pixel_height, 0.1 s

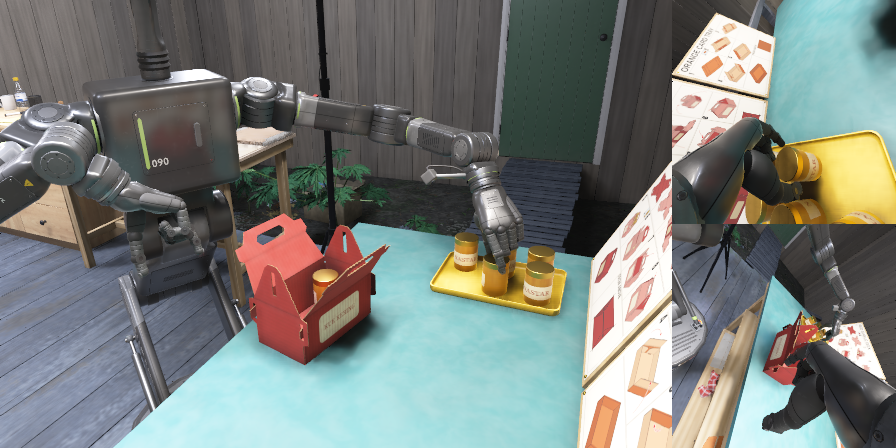R -286 362 725, 18 97 -18, 72 0 70, 57, tips 15 -2 124, 15 96 126, 7 44 74, -10 41 66, -21 39 60. L 292 474 881, 21 98 1, -1 0 100, 40, tips 15 -9 124, 15 -84 125, 6 -44 74, -10 -40 66, -21 -40 59. Base. Camera 554, -2 40 92, 100 5 0

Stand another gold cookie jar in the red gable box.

R170256192500500500501t500500500m500500500r500500500l500500500 L494257079500500500494t500495500i500505500m500500500r500500499l499500499 B500500500
